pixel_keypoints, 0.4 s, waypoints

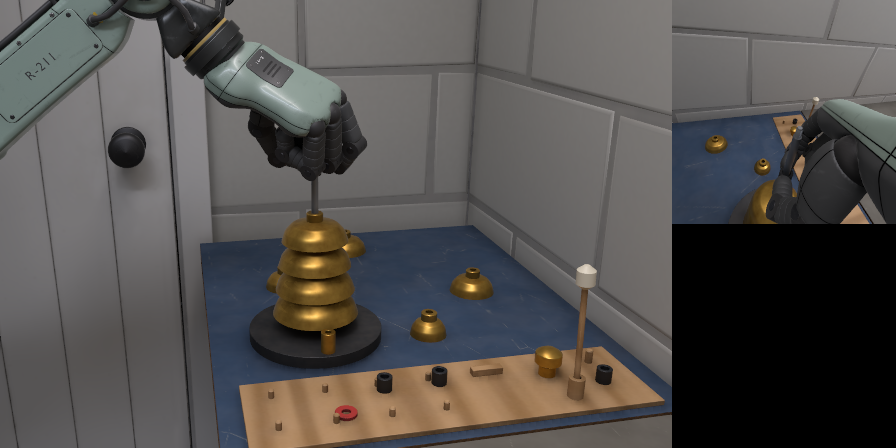R -21 -56 790, 17 74 66, 91 14 -39, 2, tips 23 40 128, 25 69 131, 8 53 77, -13 51 67. Base. Camera 400, 0 -95 -32

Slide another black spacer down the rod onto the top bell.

R458346519473477516487479518t501507497i501492496m500500500r500500500 B500500500
